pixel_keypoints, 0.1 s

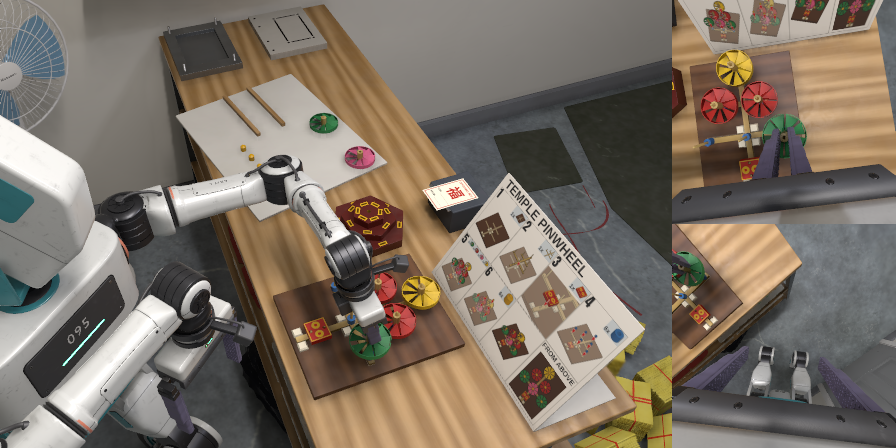R -202 264 1023, 1 69 73, -44 65 -62, 128. L 70 213 1246, 20 62 76, 37 67 -64, 14. Base. Camera 1160, 0 -69 -73

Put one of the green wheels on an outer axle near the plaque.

L524618506536671510532659502 B500500500
